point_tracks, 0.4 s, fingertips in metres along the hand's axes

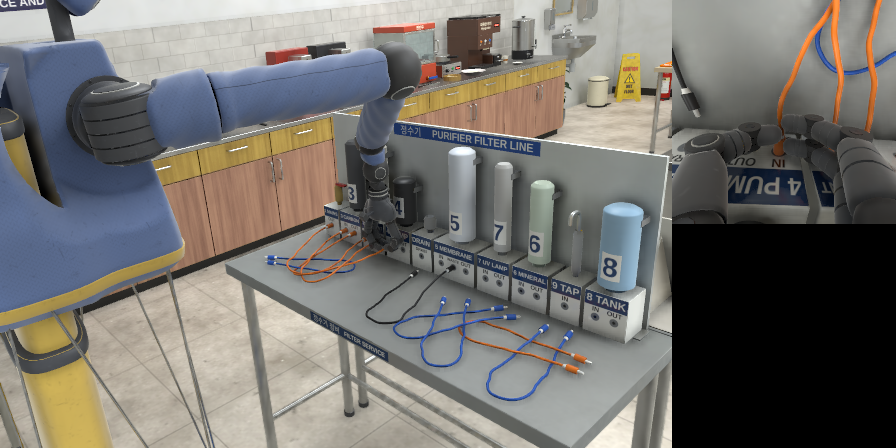R 151 78 1829, 13 90 42, -66 -23 71, 0, tips 0 -14 159, 15 6 162, -15 10 160. Camera 788, -8 -93 -36
0: (379.7, 213.1, 1.778)
1: (385.9, 248.8, 1.822)
2: (381.2, 247.1, 1.836)
3 thumb: (0.000, -0.014, 0.159)
4 index: (0.015, 0.006, 0.162)
5 middle: (-0.015, 0.010, 0.160)

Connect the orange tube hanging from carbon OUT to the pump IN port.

0: (379.9, 212.1, 1.778)
1: (386.3, 247.8, 1.821)
2: (381.4, 246.0, 1.836)
3 thumb: (0.000, -0.017, 0.157)
4 index: (0.015, 0.013, 0.159)
5 middle: (-0.015, 0.015, 0.159)
